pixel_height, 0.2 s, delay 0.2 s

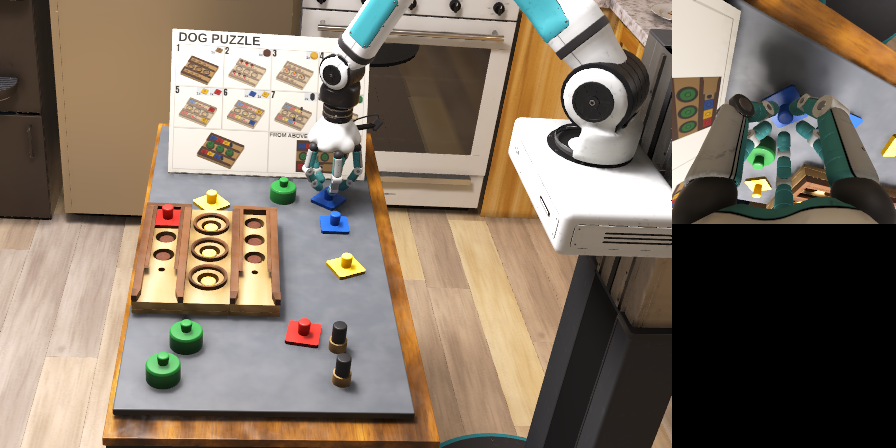R 78 971 1665, -1 100 0, -43 0 -90, 32, tips 0 -24 147, 23 -8 147, 14 20 147, -14 20 147, -23 -8 147. Base. Camera 1033, 5 54 84, 100 -9 0

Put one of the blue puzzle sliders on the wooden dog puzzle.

R329188047500501500482t500509500i492503500m494492500r506492500l508503500 B500500500
